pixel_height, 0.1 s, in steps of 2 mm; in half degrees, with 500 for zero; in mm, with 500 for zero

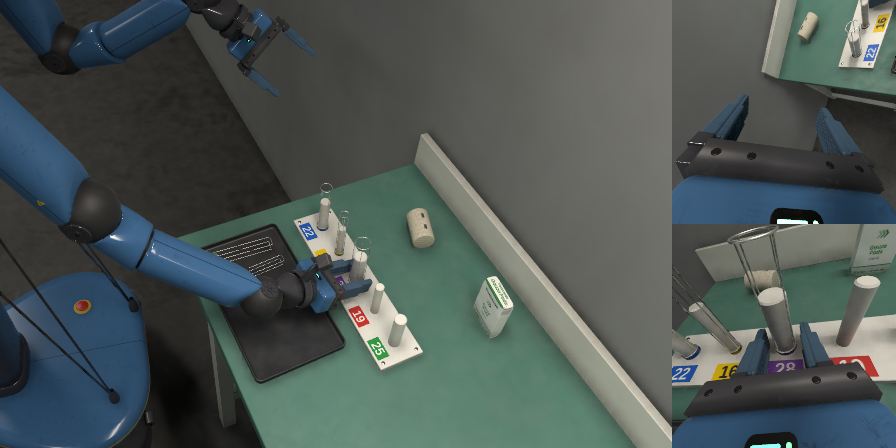R 127 1044 750, 80 34 50, 53 0 -85, 44. L -23 799 1060, 75 66 -5, -62 68 -40, 94. Camera 1924, 6 76 64, 100 -8 0

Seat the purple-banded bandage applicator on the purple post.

R354274441500500500501 L290069562
